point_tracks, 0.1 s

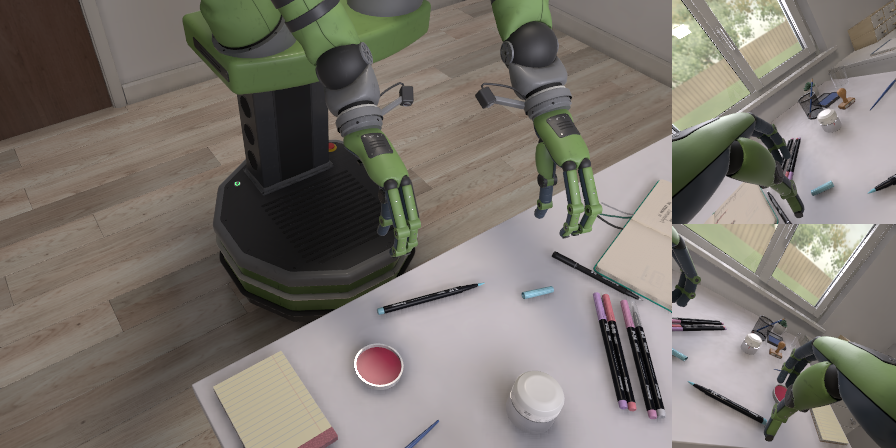R 78 17 819, 10 89 45, 29 41 -86, 55, tips 15 6 146, 23 76 144, 6 76 144. L 321 -9 843, 10 89 45, -29 -40 87, 55, tips 15 -6 146, 23 -76 144, 6 -75 144. Camera 713, 0 -71 -71
0: (384.9, 155.8, 0.765)
1: (380.5, 223.9, 0.851)
2: (399.8, 246.5, 0.787)
3: (0.015, 0.006, 0.146)
4: (0.023, 0.076, 0.144)
5: (0.006, 0.076, 0.144)
10: (559.9, 139.0, 0.789)
11: (538.2, 207.3, 0.875)
12: (570.0, 227.5, 0.810)
13: (0.015, -0.006, 0.146)
14: (0.023, -0.076, 0.144)
15: (0.006, -0.075, 0.144)

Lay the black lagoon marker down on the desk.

0: (377.0, 136.3, 0.768)
1: (376.7, 211.7, 0.845)
2: (395.6, 228.0, 0.776)
5: (0.006, 0.077, 0.144)
10: (556.4, 119.1, 0.795)
11: (540.3, 194.1, 0.871)
12: (572.8, 208.0, 0.802)
13: (0.015, -0.005, 0.146)
14: (0.023, -0.077, 0.143)
15: (0.006, -0.076, 0.144)
